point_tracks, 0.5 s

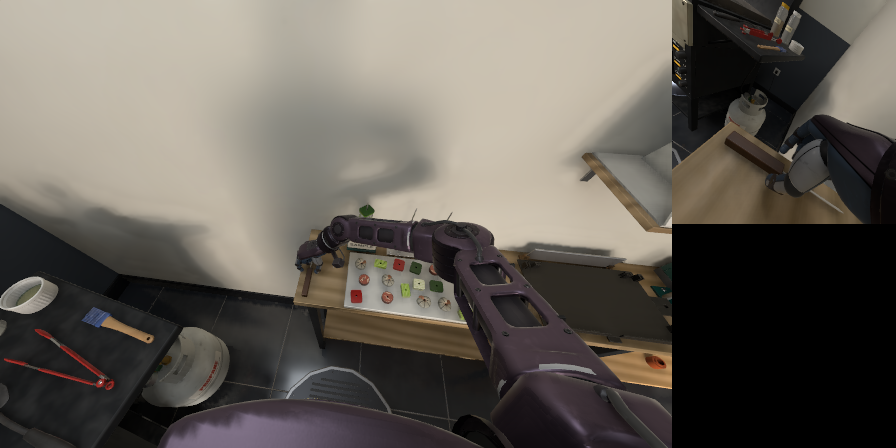R -81 137 681, -5 74 67, -99 -12 6, 19, tips 13 17 105, 13 62 105, 6 37 62, -8 34 55, -18 33 50. Base. Head 8 52. Camera 648, 0 -62 -79
0: (306.6, 241.0, 0.601)
1: (314.5, 269.6, 0.680)
2: (301.6, 267.8, 0.682)
3: (0.013, 0.017, 0.105)
4: (0.013, 0.062, 0.105)
5: (0.006, 0.037, 0.062)
6: (-0.008, 0.034, 0.055)
7: (-0.018, 0.033, 0.050)
base: (0.000, 0.000, 0.000)
head: (0.140, 0.906)

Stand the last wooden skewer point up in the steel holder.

0: (306.9, 244.2, 0.611)
1: (312.7, 271.6, 0.690)
2: (303.9, 270.4, 0.692)
3: (0.013, 0.026, 0.105)
4: (0.013, 0.053, 0.105)
